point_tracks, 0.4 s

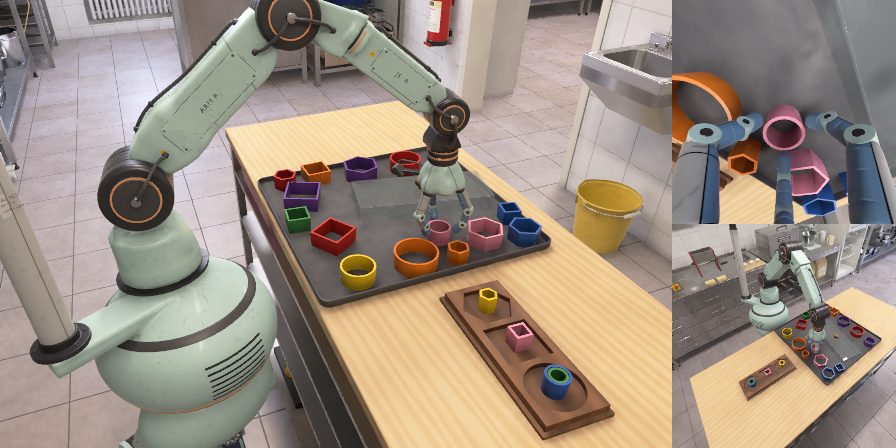R 218 -1 1171, 5 84 54, 79 -37 49, 56, tips 0 -36 147, 31 18 147, -31 18 146. Base. Camera 705, -1 -83 -56
0: (440.7, 172.3, 1.105)
1: (425.3, 229.2, 1.152)
2: (450.1, 216.0, 1.189)
3: (0.000, -0.036, 0.147)
4: (0.031, 0.018, 0.147)
5: (-0.031, 0.018, 0.146)
base: (0.000, 0.000, 0.000)

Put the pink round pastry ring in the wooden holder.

0: (440.3, 176.5, 1.111)
1: (429.1, 230.8, 1.163)
2: (445.8, 221.8, 1.188)
3: (0.000, -0.026, 0.145)
4: (0.020, 0.012, 0.144)
5: (-0.021, 0.012, 0.144)
